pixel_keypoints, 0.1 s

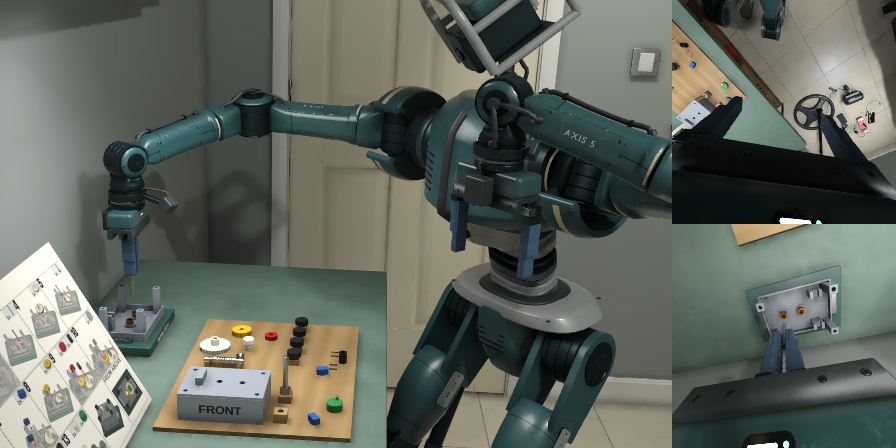R -386 82 1524, -2 95 30, -7 30 -95, 6. L 208 42 1088, -3 95 30, 60 26 -76, 110. Base. Camera 671, 3 -95 -30

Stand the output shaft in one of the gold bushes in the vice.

R293489504297576503294582506 L660415500 B500500500
